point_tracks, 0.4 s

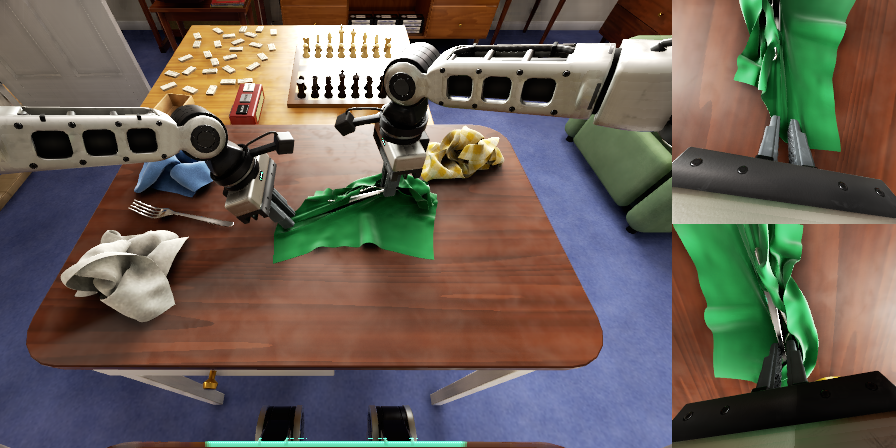R 96 -69 561, -1 58 81, -18 -80 57, 9. L -89 -12 555, 44 52 73, 0 82 -58, 13. Base. Head 0 54. Camera 1260, 0 -58 -81
0: (399.2, 131.3, 0.464)
1: (389.5, 191.2, 0.553)
2: (385.1, 179.8, 0.569)
10: (241.8, 174.2, 0.466)
11: (284.9, 223.5, 0.545)
12: (286.6, 209.0, 0.564)
base: (0.000, 0.000, 0.000)
head: (0.000, 0.950)

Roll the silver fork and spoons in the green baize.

0: (402.4, 130.4, 0.463)
1: (392.1, 188.5, 0.555)
2: (389.0, 180.6, 0.567)
10: (241.2, 177.6, 0.471)
11: (283.0, 226.9, 0.549)
12: (284.8, 212.4, 0.569)
head: (0.002, 0.952)
